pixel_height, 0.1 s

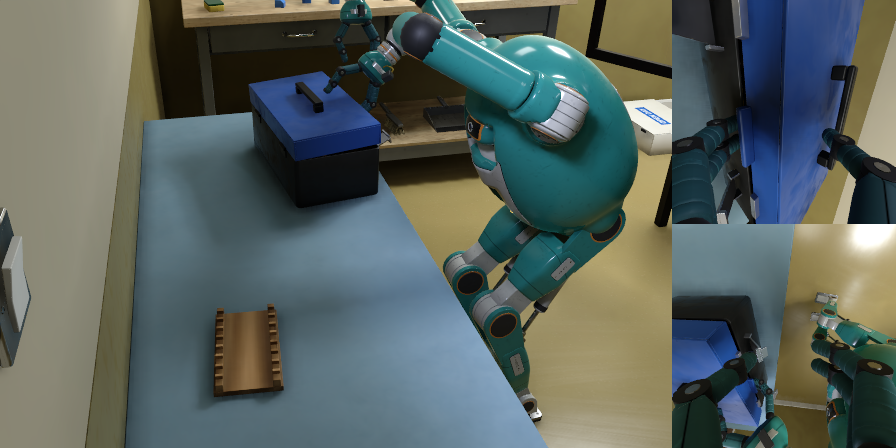R 57 576 1883, 5 94 -35, 93 9 37, 60, tips 0 -39 145, 12 38 146, -12 38 146. L 15 617 1649, -70 67 -24, -64 -74 -22, 85, tips 0 51 146, 12 -51 147, -12 -51 146. Base. Camera 788, 0 51 86, 100 0 0

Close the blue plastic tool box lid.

R357055213500500500501t500500500i500500500m500500500 L342104162500500501498t500501500i500503500m500502501
